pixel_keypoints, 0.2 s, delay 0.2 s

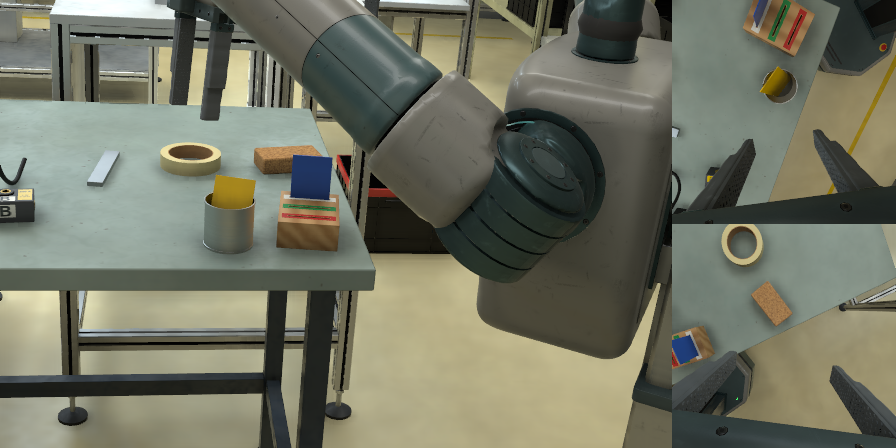R 30 -332 1687, -8 91 40, 43 -33 84, 128. L -192 -163 1371, -15 95 28, 58 32 -75, 80. Camera 634, 8 -91 -40

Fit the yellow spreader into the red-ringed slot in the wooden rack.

R523116500498214500534192500 L388211529406350535352329516
